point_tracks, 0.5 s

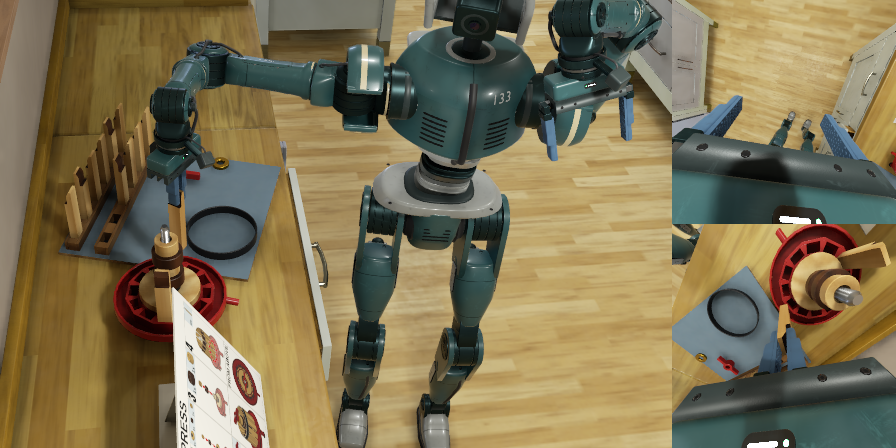R -306 -54 1624, -8 74 67, -44 57 -69, 9. L 399 -129 1330, 23 83 50, -96 27 -1, 110. Base. Camera 2239, 7 -74 -67
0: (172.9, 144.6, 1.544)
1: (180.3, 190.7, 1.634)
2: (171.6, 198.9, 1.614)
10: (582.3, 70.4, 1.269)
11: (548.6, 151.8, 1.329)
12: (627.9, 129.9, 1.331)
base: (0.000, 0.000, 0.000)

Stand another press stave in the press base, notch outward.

0: (188.8, 187.2, 1.460)
1: (190.7, 234.3, 1.547)
2: (192.8, 241.6, 1.533)
10: (582.3, 70.6, 1.269)
11: (548.5, 152.0, 1.329)
12: (627.9, 130.0, 1.331)
